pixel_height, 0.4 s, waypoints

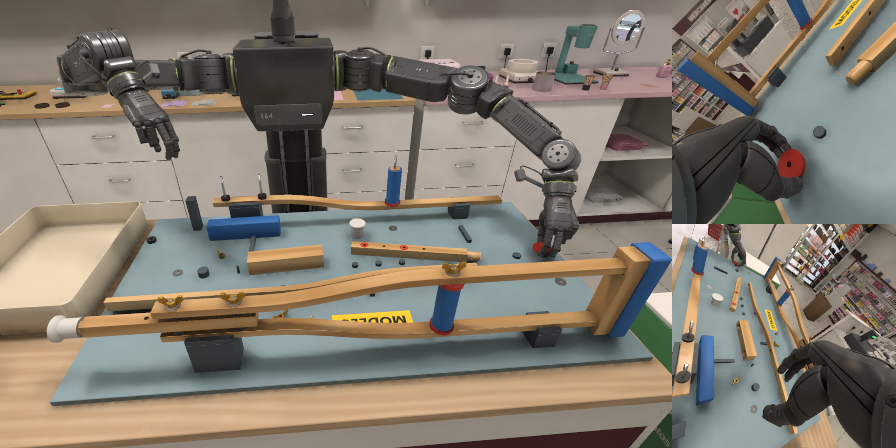R -350 288 707, 0 100 0, 76 0 -65, 42, tips 13 12 105, 20 66 105, 6 67 105, -8 34 55, -18 33 50. L 464 516 674, 0 100 0, 19 0 98, 32, tips 13 -17 104, 20 -61 105, 5 -62 105, -8 -33 49, -18 -33 44. Base. Camera 551, -1 55 83, 100 1 0

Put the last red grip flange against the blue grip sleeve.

R163149264500500500501t500499500i500500500m500500500r500500500l500500500 L533213110500513500485t501489498i499506499m500505499r500499498l500499499 B500500500
